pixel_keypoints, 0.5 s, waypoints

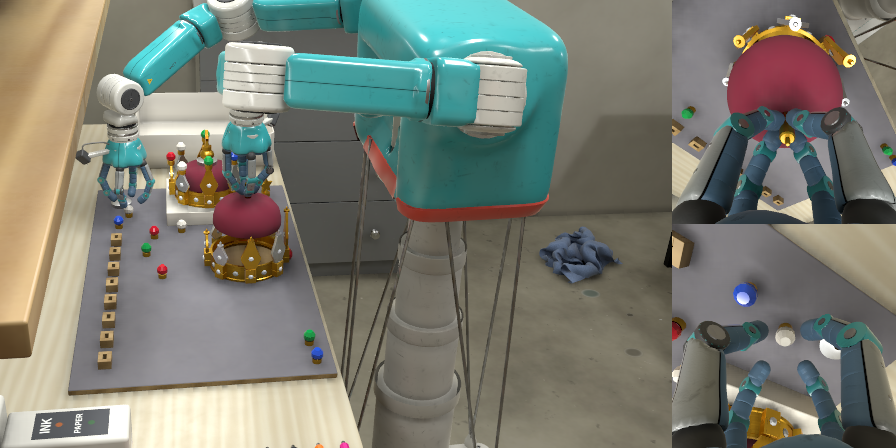R -419 -55 1758, -4 90 44, 7 -44 90, 39, tips 0 -26 123, 27 0 123, 0 26 123, -26 0 123. L -160 -64 1562, -5 89 45, 95 -10 30, 5, tips 0 12 122, 8 0 122, 0 -7 122, -9 0 122. Base. Camera 819, 5 -89 -45

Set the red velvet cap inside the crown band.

R288375500288466502296450498t500501500i500500500m500500500r499500500 L410387513415478512404480513t500476482i468502472m500530474r532502472 B499500500
